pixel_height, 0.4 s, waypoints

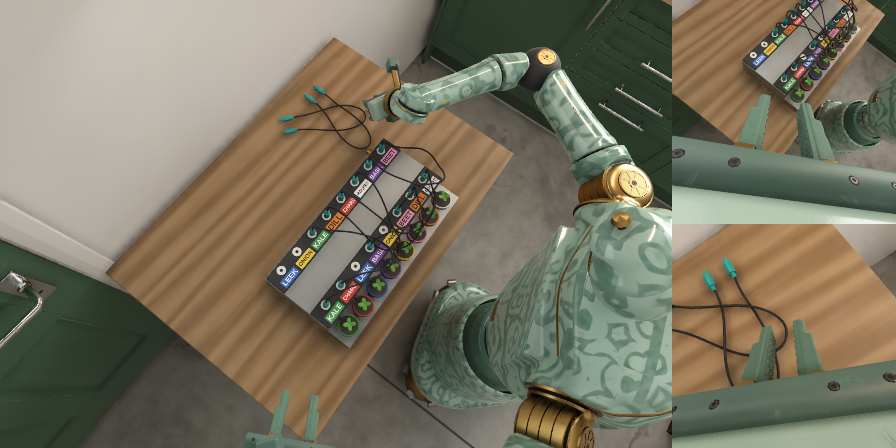R 142 951 663, -32 77 55, 86 -1 51, 20. L -20 659 -43, 11 70 70, 99 1 -16, 30. Base. Camera 1030, 5 95 32, 100 -5 0

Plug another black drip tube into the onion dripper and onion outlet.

R371100079 L298403371 B500479521
